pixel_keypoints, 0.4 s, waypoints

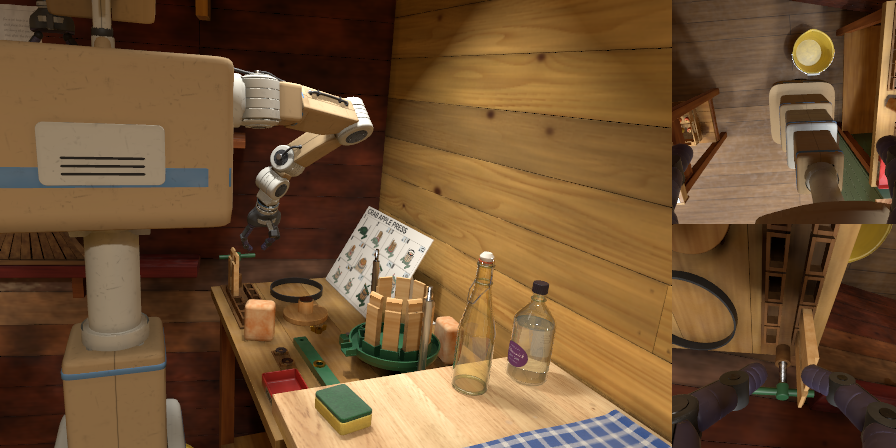R -226 65 1539, -26 73 64, -91 4 -42, 24, tips 0 -20 145, 0 20 146. L -658 -348 1258, -6 97 25, 94 -3 34, 126, tips 0 75 146, 0 -74 147. Base. Camera 1476, 6 -97 -25

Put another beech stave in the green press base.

R407484543411527542394529542t500500500i500500500 L218198500255281500186275500 B500500500
